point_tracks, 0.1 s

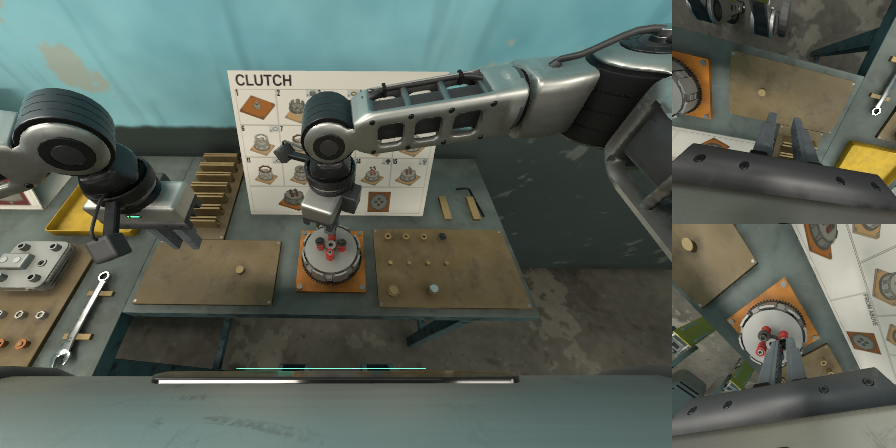R -8 2 459, 0 54 84, 35 -79 50, 8. L -250 28 406, 0 54 84, -100 -1 0, 22. Base. Head 0 57. Camera 490, 0 -54 -84
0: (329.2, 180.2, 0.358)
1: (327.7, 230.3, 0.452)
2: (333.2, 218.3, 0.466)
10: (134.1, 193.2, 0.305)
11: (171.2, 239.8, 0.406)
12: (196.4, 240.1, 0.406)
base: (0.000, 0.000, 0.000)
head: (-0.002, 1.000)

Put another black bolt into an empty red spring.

0: (329.7, 182.5, 0.362)
1: (328.9, 230.4, 0.457)
2: (332.8, 221.8, 0.468)
10: (134.2, 192.9, 0.305)
11: (171.2, 239.6, 0.406)
12: (196.4, 239.8, 0.406)
head: (0.000, 0.998)
